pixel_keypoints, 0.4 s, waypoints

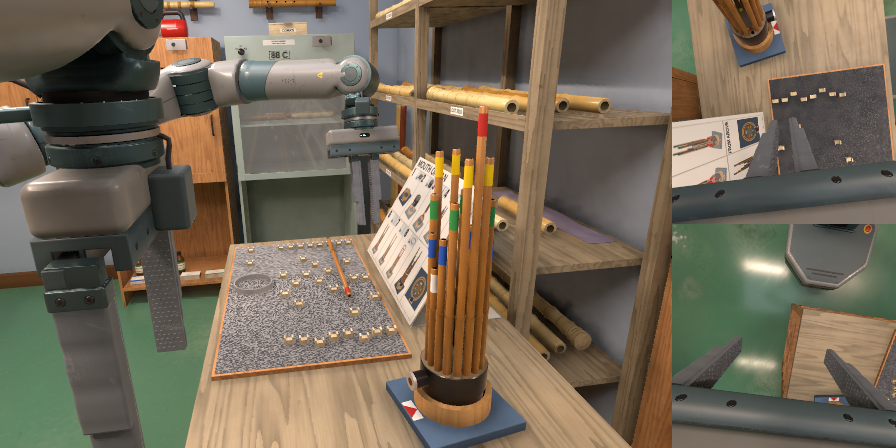R -133 118 331, 3 95 31, -14 -31 94, 128. L 62 -11 864, 9 99 7, -98 10 -14, 17. Base. Camera 489, -3 -95 -31

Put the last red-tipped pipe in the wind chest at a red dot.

R288508500 L512484597503560643520558641 B500500500
